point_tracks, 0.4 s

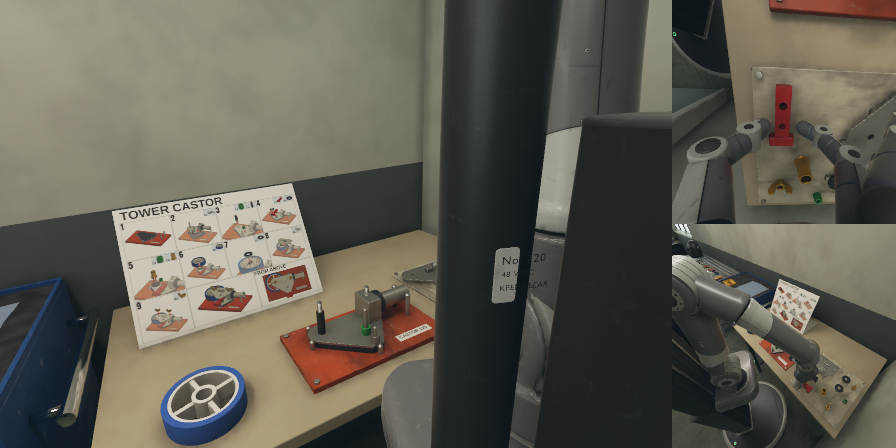R 331 143 759, 4 94 35, -47 -29 83, 31, tips 0 -28 176, 30 125 157, 0 26 178, -30 125 157. Base. Camera 435, -6 -95 -31
0: (492.5, 237.5, 0.717)
1: (496.1, 293.4, 0.737)
2: (476.6, 283.0, 0.780)
3: (0.000, -0.028, 0.176)
4: (0.030, 0.125, 0.157)
5: (0.000, 0.026, 0.178)
6: (-0.030, 0.125, 0.157)
base: (0.000, 0.000, 0.000)

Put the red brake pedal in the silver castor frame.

0: (491.6, 248.5, 0.724)
1: (495.2, 303.5, 0.744)
2: (475.8, 292.6, 0.787)
3: (0.000, -0.029, 0.175)
4: (0.030, 0.124, 0.158)
6: (-0.030, 0.124, 0.158)
